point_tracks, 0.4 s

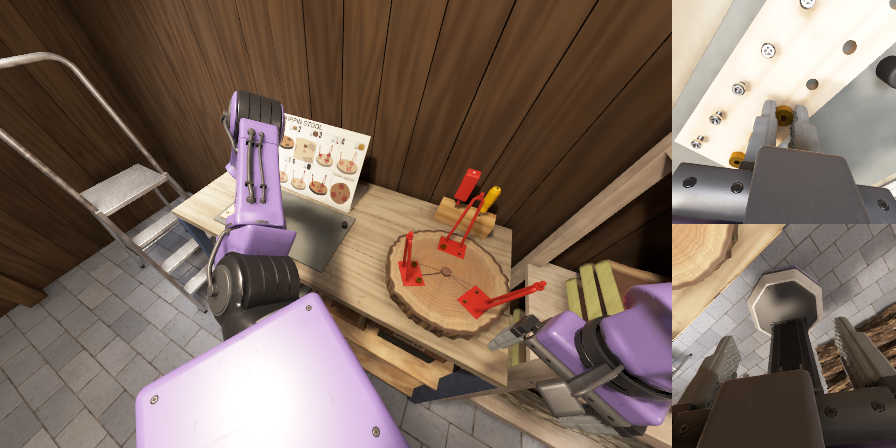R 283 220 323, 0 66 75, 53 64 -56, 94. L -297 -36 867, 0 66 76, -3 -76 66, 17. Base. Head 58 49. Camera 665, 0 -66 -75
0: (607.2, 358.5, 0.233)
1: (494.5, 338.5, 0.355)
2: (575.5, 419.8, 0.291)
10: (249.1, 190.0, 0.776)
11: (259.1, 210.3, 0.879)
12: (257.2, 217.3, 0.855)
base: (0.000, 0.000, 0.000)
head: (1.013, 0.854)

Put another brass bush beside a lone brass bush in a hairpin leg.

10: (258.4, 181.6, 0.732)
11: (267.8, 205.4, 0.830)
12: (266.1, 209.3, 0.816)
